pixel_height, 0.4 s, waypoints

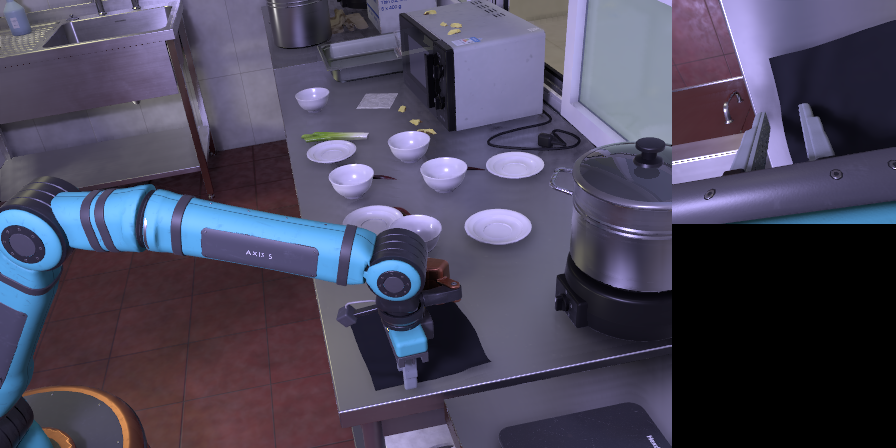R 17 774 772, 0 100 4, -18 -4 98, 32. Camera 800, -7 52 85, 99 13 0

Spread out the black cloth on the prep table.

R407377012500499500500
